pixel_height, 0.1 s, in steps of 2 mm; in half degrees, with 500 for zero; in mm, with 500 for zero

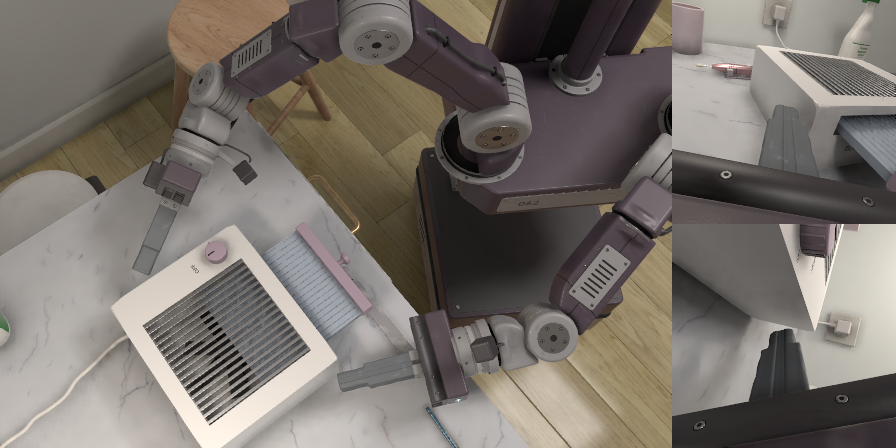R -267 915 349, -39 32 -86, 20 -89 -42, 0. L 13 919 189, -97 14 -21, -21 0 98, 0. Camera 1733, 0 91 41, 100 0 0

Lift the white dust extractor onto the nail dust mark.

R145271406499501500500 L339377403500500500500
